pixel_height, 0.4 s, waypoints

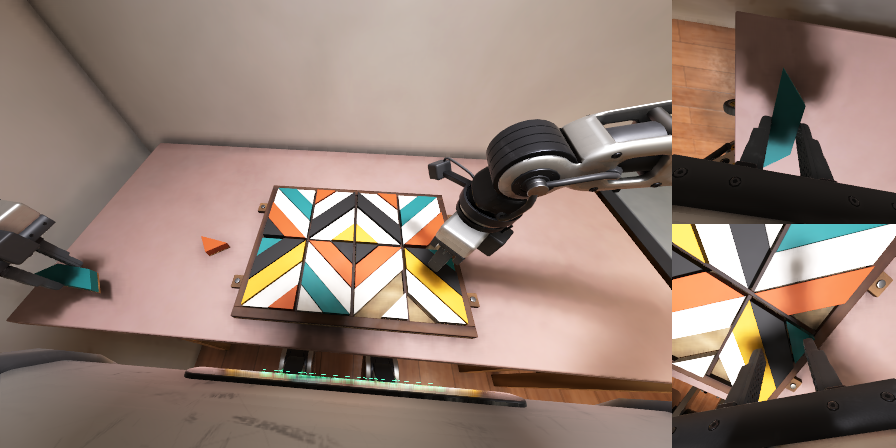R 193 357 184, 0 100 1, 75 -1 66, 45. L -458 352 148, 0 100 0, 17 0 99, 30. Base. Head 4 55. Camera 415, 0 82 57, 100 0 0

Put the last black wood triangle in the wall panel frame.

R471223070500480500500 L091248095499533500490 B500500500 E500500
